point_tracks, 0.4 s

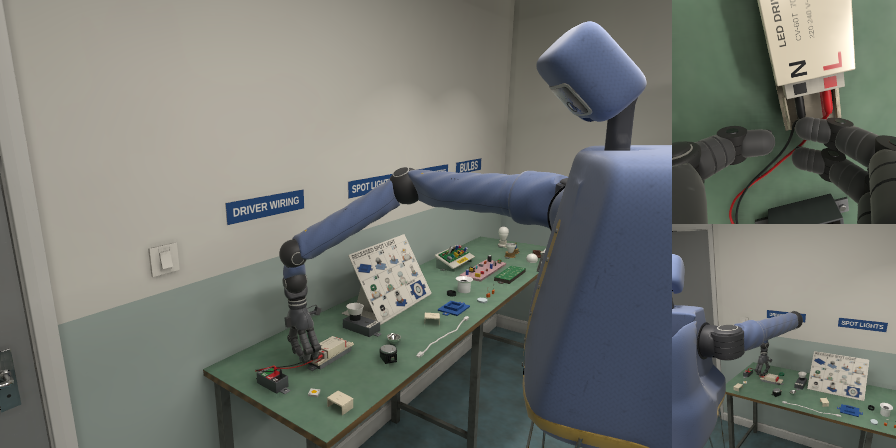R -106 441 1482, 10 98 15, 55 7 -83, 16, tips 0 -20 159, 15 19 161, -15 19 160. Base. Camera 1584, -2 -98 -22
0: (298.8, 322.3, 1.464)
1: (300.0, 355.2, 1.497)
2: (305.5, 358.7, 1.467)
3: (0.000, -0.020, 0.159)
4: (0.015, 0.019, 0.161)
5: (-0.015, 0.019, 0.160)
base: (0.000, 0.000, 0.000)

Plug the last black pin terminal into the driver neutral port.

0: (305.9, 301.5, 1.459)
1: (305.7, 334.7, 1.493)
2: (308.3, 338.5, 1.462)
4: (0.015, 0.014, 0.158)
5: (-0.015, 0.018, 0.160)
base: (0.000, 0.000, -0.002)
